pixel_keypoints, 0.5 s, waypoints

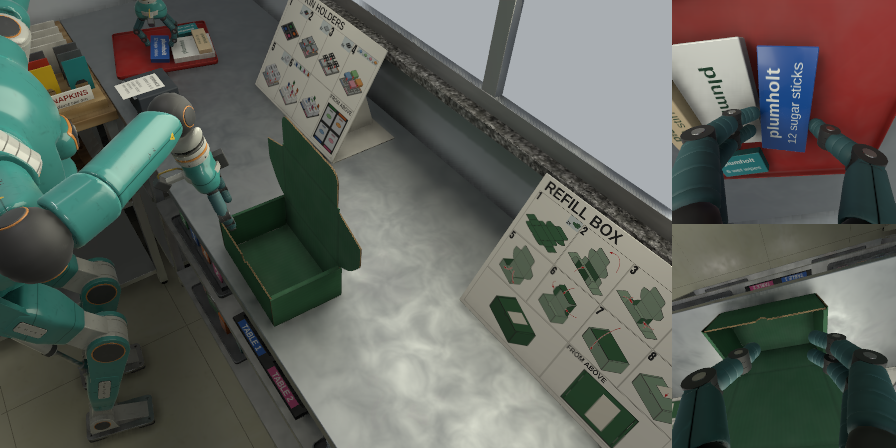R -206 -25 1094, 22 61 76, -37 -67 64, 52, tips 0 -35 145, 12 35 146, -12 34 147. L -544 -564 1812, -2 58 82, -99 12 -11, 56, tips 0 36 145, 12 -34 146, -12 -39 147. Base. Camera 948, 0 -70 -72

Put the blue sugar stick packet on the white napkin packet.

R364413500394499498384458501t500500500i500500501m500500499 L314174499309227499337223499t500505500i500494500m500499499 B500500500
